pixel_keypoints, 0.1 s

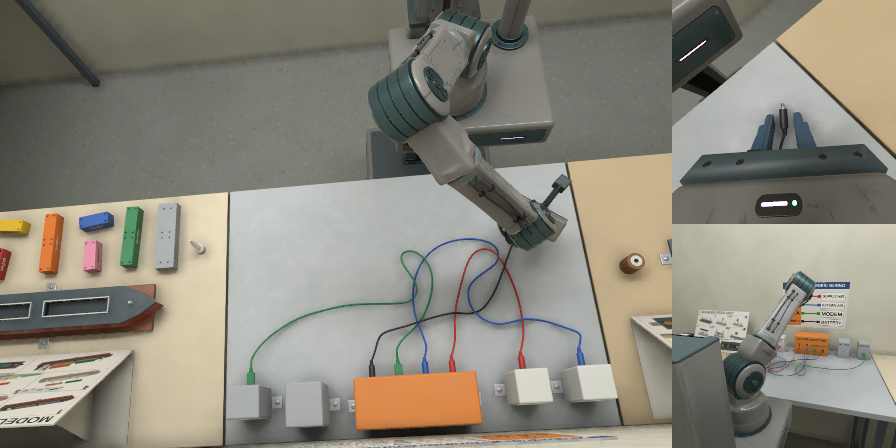R 438 -28 1180, 41 -15 90, 81 51 -28, 27. Base. Camera 1155, -10 -34 -94

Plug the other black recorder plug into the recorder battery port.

R696491500696476497704482503 B500500500
